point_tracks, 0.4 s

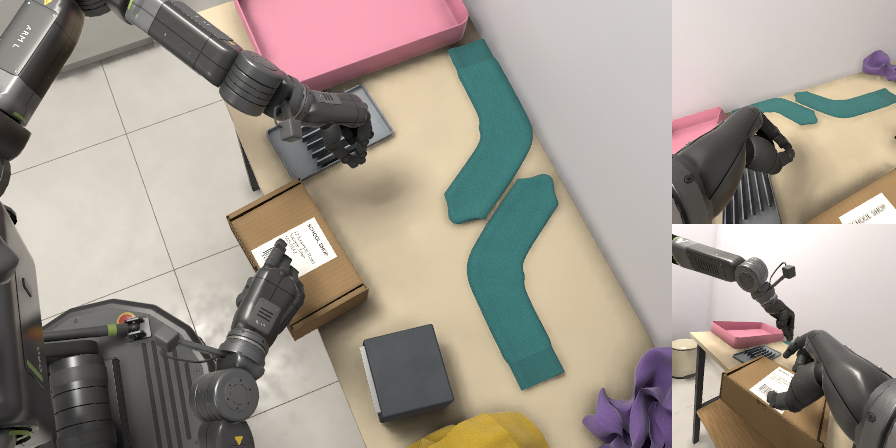R -103 60 1120, -3 -39 92, 57 -76 -31, 40, tips 15 9 124, 15 84 125, 7 44 74, -10 40 66, -22 39 60. L 35 -104 1182, 27 65 71, -90 43 -5, 0, tips 17 -38 124, 17 -49 125, 7 -44 68, -10 -41 61, -22 -40 55. Base. Camera 1206, 0 -35 -94
0: (260.2, 302.9, 1.010)
1: (254.3, 278.5, 1.129)
2: (276.4, 248.1, 1.111)
3: (0.015, 0.009, 0.124)
4: (0.015, 0.084, 0.125)
5: (0.007, 0.044, 0.074)
6: (-0.010, 0.040, 0.066)
7: (-0.022, 0.039, 0.060)
10: (336.3, 97.5, 1.097)
11: (351.4, 159.0, 1.181)
12: (362.9, 153.6, 1.182)
13: (0.017, -0.038, 0.124)
14: (0.017, -0.049, 0.125)
15: (0.007, -0.044, 0.068)
16: (-0.010, -0.041, 0.061)
17: (-0.022, -0.040, 0.055)
base: (0.000, 0.000, 0.000)

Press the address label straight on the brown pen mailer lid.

0: (246.7, 290.1, 1.052)
1: (239.7, 272.9, 1.173)
2: (259.6, 241.9, 1.158)
4: (0.016, 0.085, 0.125)
7: (-0.022, 0.039, 0.059)
10: (336.5, 97.7, 1.097)
11: (351.4, 159.1, 1.182)
12: (362.9, 153.7, 1.183)
13: (0.015, -0.041, 0.123)
14: (0.017, -0.049, 0.124)
16: (-0.010, -0.042, 0.060)
17: (-0.021, -0.040, 0.055)
